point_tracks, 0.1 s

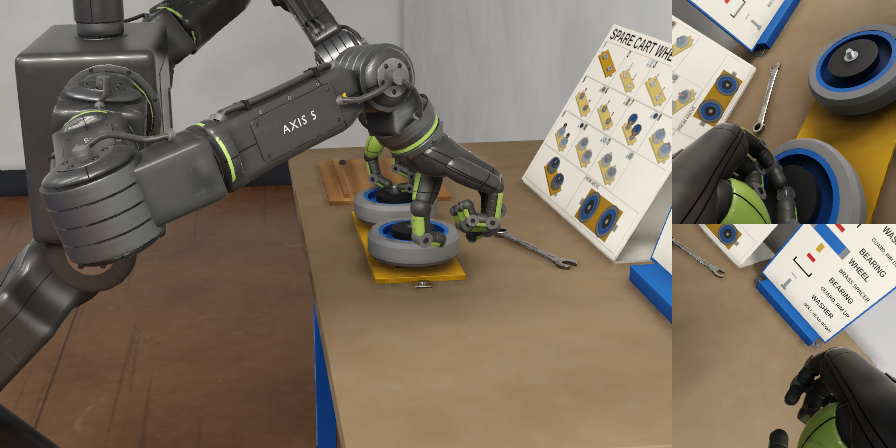R 130 26 1175, 1 95 31, 93 -12 34, 13, tips 18 27 107, 17 67 107, 7 43 74, -10 40 66, -22 39 59. L 91 -46 1641, 1 95 31, -86 -15 49, 2, tips 18 -34 106, 18 -57 108, 7 -44 63, -10 -41 57, -22 -41 52. Base. Camera 508, -2 -95 -31
0: (458.4, 138.5, 1.138)
1: (442.1, 249.0, 1.170)
2: (469.6, 245.1, 1.181)
3: (0.018, 0.027, 0.107)
4: (0.017, 0.067, 0.107)
5: (0.007, 0.043, 0.074)
6: (-0.010, 0.040, 0.066)
7: (-0.022, 0.039, 0.059)
10: (395.9, 113.9, 1.604)
11: (388.8, 191.2, 1.647)
12: (401.8, 193.2, 1.636)
13: (0.018, -0.034, 0.106)
14: (0.018, -0.057, 0.108)
15: (0.007, -0.044, 0.063)
16: (-0.010, -0.041, 0.057)
17: (-0.022, -0.041, 0.052)
base: (0.000, 0.000, 0.000)

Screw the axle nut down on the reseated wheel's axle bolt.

0: (458.2, 138.3, 1.138)
1: (441.8, 248.9, 1.169)
2: (469.8, 244.9, 1.181)
3: (0.017, 0.027, 0.106)
7: (-0.021, 0.039, 0.060)
10: (396.4, 114.5, 1.604)
11: (391.0, 191.6, 1.647)
12: (400.9, 194.1, 1.634)
13: (0.018, -0.038, 0.104)
14: (0.019, -0.051, 0.104)
15: (0.007, -0.045, 0.063)
16: (-0.010, -0.043, 0.056)
17: (-0.022, -0.042, 0.051)
